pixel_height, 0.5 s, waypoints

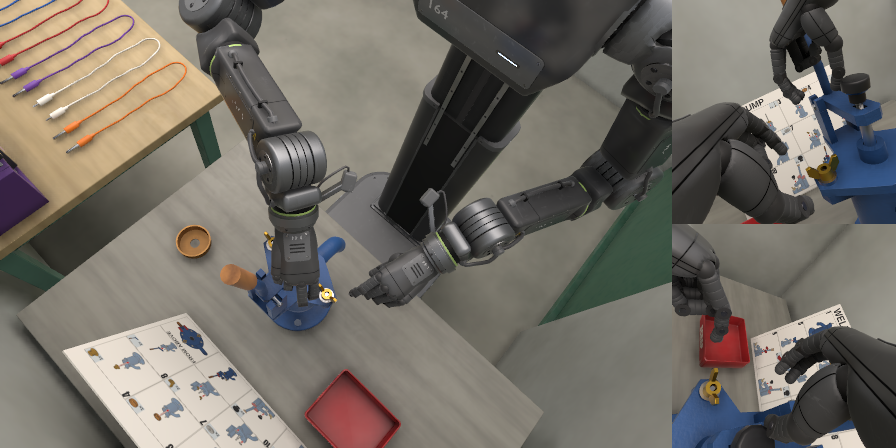R 13 654 184, 0 100 0, 12 0 -99, 36, tips 7 19 104, 20 68 105, 5 67 106, -8 34 56, -18 33 50. L 111 690 186, -51 86 0, 64 37 67, 29, tips 12 -11 104, 12 -68 105, 5 -37 62, -8 -34 56, -18 -33 50. Base. Camera 962, 9 92 38, 100 -9 0

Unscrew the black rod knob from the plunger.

R303262307500507500510t509489501i500500500m499500500r500500500l500500499 L364281273500500500501t500500500i500500500m500500500r500500500l500500500 B500500500
